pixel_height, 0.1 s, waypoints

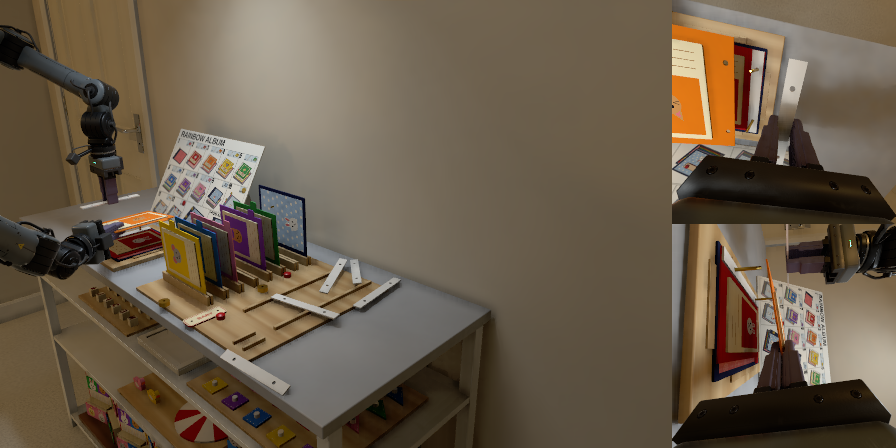R -554 464 1269, 25 1 97, -11 -99 4, 6. L -640 442 1455, 0 100 0, -71 0 70, 19. Base. Camera 555, 0 34 94, 100 1 0

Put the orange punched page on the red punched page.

R114228087501499501495 L109197115500500500495 B500500500
